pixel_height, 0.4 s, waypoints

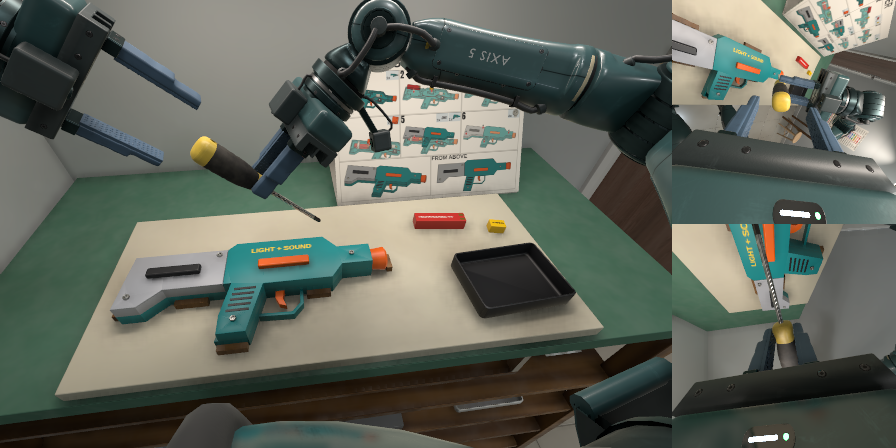R -93 235 333, -67 71 -24, 33 0 -94, 26. L -173 153 312, 67 70 24, 66 -71 24, 66. Base. Head -19 43. Camera 459, 0 68 73, 100 0 0

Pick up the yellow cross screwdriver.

R260178224500500500474 L190138287500500500500 B500500500
